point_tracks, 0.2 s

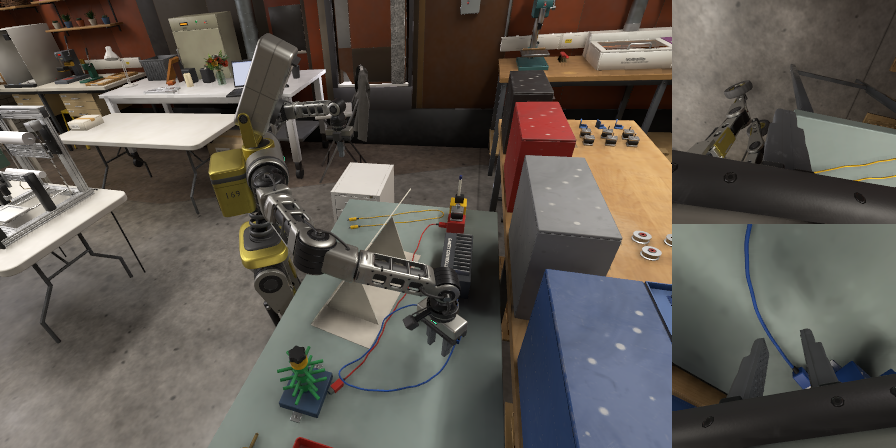R 254 301 887, 10 82 57, -59 -41 70, 34. L 26 -312 1591, 11 81 58, 94 11 -33, 0. Base. Camera 1719, -10 -81 -57
0: (440.7, 311.5, 0.819)
1: (446.1, 351.3, 0.869)
2: (429.1, 337.2, 0.906)
10: (338.0, 126.9, 1.522)
11: (342.9, 153.0, 1.588)
12: (338.6, 152.8, 1.594)
base: (0.000, 0.000, 0.000)

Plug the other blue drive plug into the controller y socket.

0: (450.7, 301.3, 0.824)
1: (455.5, 341.5, 0.874)
2: (438.3, 327.8, 0.911)
10: (338.0, 126.9, 1.522)
11: (342.9, 153.0, 1.588)
12: (338.7, 152.8, 1.594)
